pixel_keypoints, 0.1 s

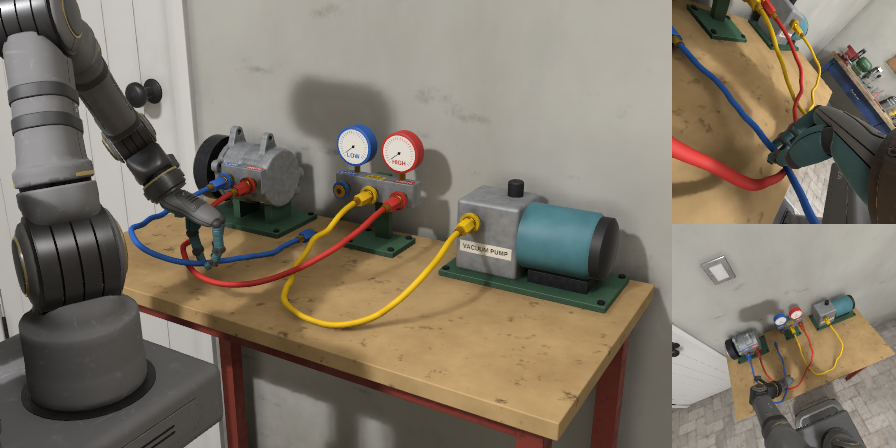R -194 53 1211, 4 92 39, 91 13 -39, 5, tips 13 27 106, 17 47 107, 4 44 106. Base. Camera 513, -2 -94 -35

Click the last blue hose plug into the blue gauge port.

R366441501370550501380555500t503529489i499480492m500491495 B500500500
